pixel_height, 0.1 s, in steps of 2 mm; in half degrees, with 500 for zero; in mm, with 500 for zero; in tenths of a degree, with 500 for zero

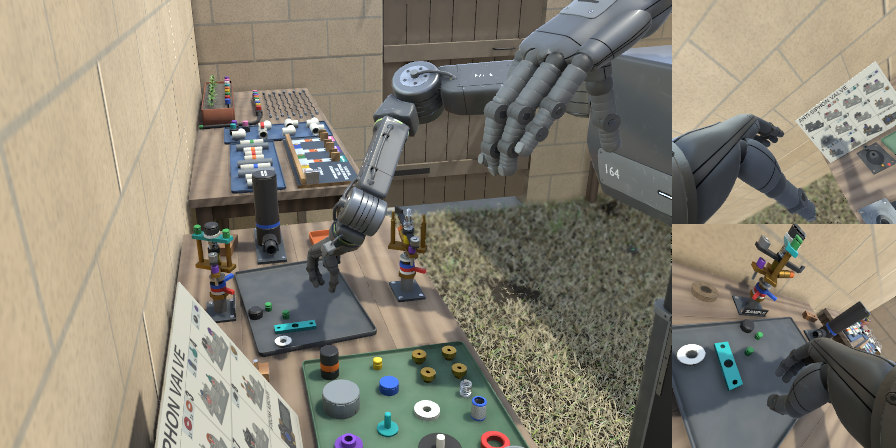R -38 588 1042, 1 100 0, -67 1 74, 24, tips 12 21 105, 20 57 106, 5 57 106, -8 34 55, -18 33 50. L 154 133 429, 0 100 0, 96 0 29, 81, tips 13 10 103, 18 -89 104, 3 -90 105, -11 -90 102, -24 -88 86. Base. Camera 1522, -1 40 91, 100 3 0

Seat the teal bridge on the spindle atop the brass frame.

R314295459501540501499t500500500i500500500r500500500l500500500 L552145695500500500500 B500500500
